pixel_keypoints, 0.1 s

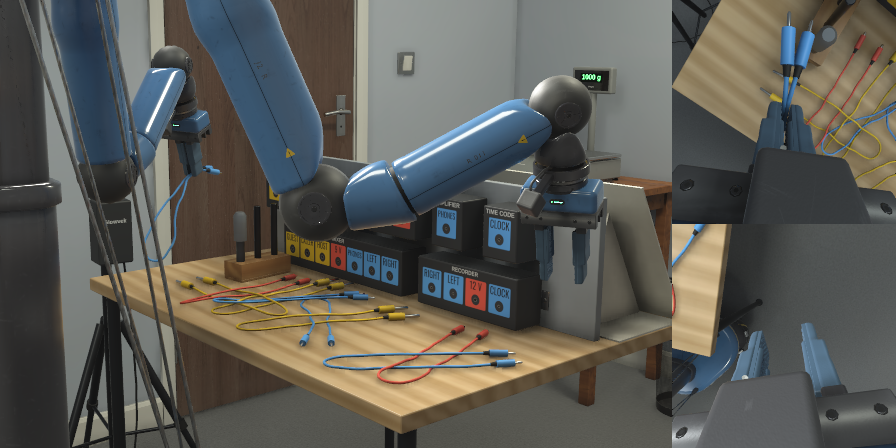R 298 60 1226, 12 91 41, 89 8 -44, 34. L -293 -114 1915, 11 86 50, 90 13 -41, 7. Base. Camera 500, 0 -98 -19

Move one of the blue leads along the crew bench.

R723441500704563500745570500 L355335477375416479366415478 B500500500
